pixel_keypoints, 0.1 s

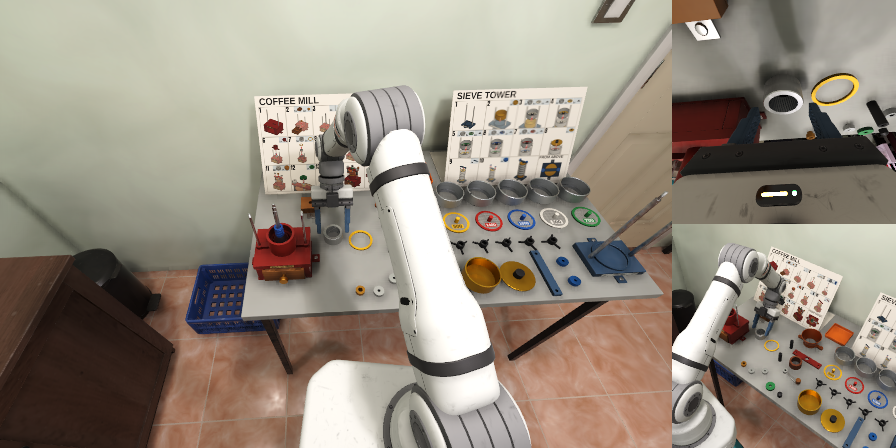R -8 12 871, 2 93 37, 100 -4 4, 68. Base. Camera 731, 0 -63 -78

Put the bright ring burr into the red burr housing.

R495447508481509507511507507 B500500500
